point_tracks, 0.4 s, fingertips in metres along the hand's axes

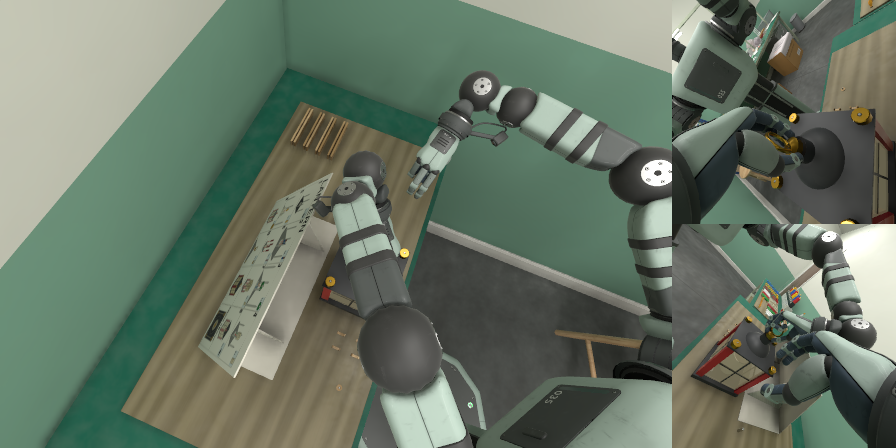R 173 -79 689, -27 58 77, -54 57 -62, 40, tips 12 13 104, 20 65 105, 5 65 105, -8 34 55. L 74 74 676, -5 43 90, -48 -80 36, 20, tips 13 -23 104, 21 -56 105, 5 -55 105, -9 -36 47. Base. Camera 880, 8 -38 -92
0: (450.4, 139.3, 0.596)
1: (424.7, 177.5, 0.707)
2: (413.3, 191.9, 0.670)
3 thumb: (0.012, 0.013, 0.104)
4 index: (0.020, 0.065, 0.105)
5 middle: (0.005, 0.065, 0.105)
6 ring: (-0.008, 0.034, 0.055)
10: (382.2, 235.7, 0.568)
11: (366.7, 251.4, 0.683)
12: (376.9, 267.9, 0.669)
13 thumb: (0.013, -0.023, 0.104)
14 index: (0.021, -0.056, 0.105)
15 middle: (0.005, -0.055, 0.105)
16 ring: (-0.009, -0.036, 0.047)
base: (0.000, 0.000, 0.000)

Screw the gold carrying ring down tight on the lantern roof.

0: (450.1, 139.4, 0.596)
1: (424.5, 177.5, 0.707)
2: (413.2, 191.9, 0.670)
6 ring: (-0.009, 0.034, 0.055)
10: (382.0, 235.6, 0.567)
11: (366.1, 250.4, 0.683)
12: (377.2, 268.9, 0.667)
13 thumb: (0.013, -0.020, 0.104)
14 index: (0.021, -0.058, 0.106)
15 middle: (0.005, -0.057, 0.105)
